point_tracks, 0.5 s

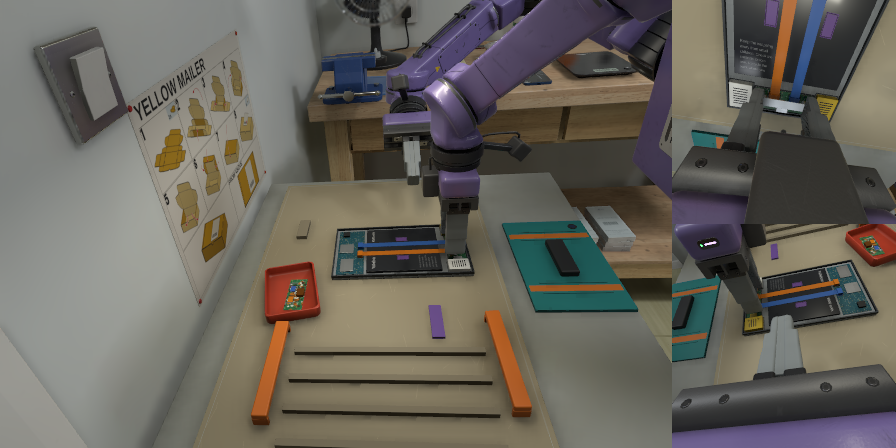R 131 -83 758, -2 87 -49, -99 4 12, 0. L 178 17 682, 10 83 55, 7 -55 83, 43. Base. Camera 449, -10 -83 -55
0: (408.2, 120.6, 0.816)
1: (418.1, 173.8, 0.756)
2: (406.2, 174.4, 0.759)
10: (455.1, 163.5, 0.616)
11: (448.7, 223.0, 0.708)
12: (454.6, 246.7, 0.656)
base: (0.000, 0.000, 0.000)

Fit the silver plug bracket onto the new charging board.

0: (408.3, 120.5, 0.816)
1: (418.3, 173.7, 0.756)
2: (406.4, 174.3, 0.759)
10: (454.1, 166.0, 0.618)
11: (448.2, 226.7, 0.706)
12: (453.1, 246.8, 0.662)
